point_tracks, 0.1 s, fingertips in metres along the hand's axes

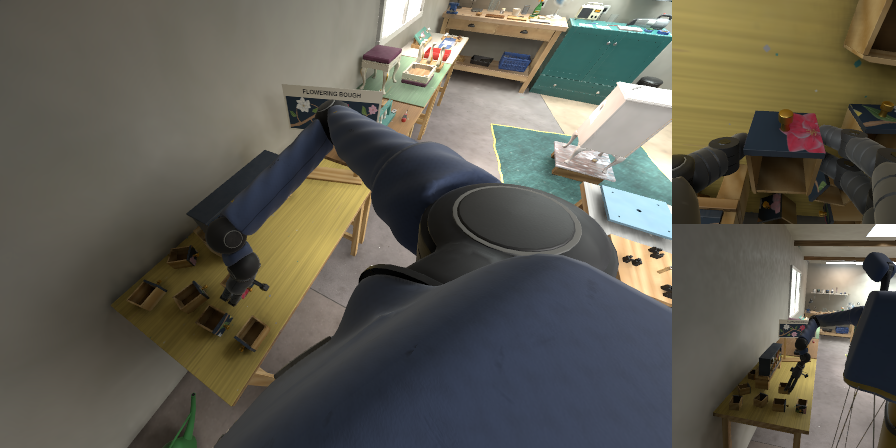R -333 217 800, -36 42 83, -43 71 -55, 65, tips 0 -44 176, 15 43 178, -15 43 178. Base. Camera 865, 0 -60 -80
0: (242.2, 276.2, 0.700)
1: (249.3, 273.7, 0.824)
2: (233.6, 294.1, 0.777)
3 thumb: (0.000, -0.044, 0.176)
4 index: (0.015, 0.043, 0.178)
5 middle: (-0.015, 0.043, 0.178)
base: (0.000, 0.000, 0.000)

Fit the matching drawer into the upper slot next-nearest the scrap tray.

0: (241.1, 275.2, 0.696)
1: (247.3, 274.4, 0.815)
2: (234.2, 291.5, 0.777)
3 thumb: (0.000, -0.030, 0.174)
4 index: (0.015, 0.032, 0.176)
5 middle: (-0.015, 0.031, 0.176)
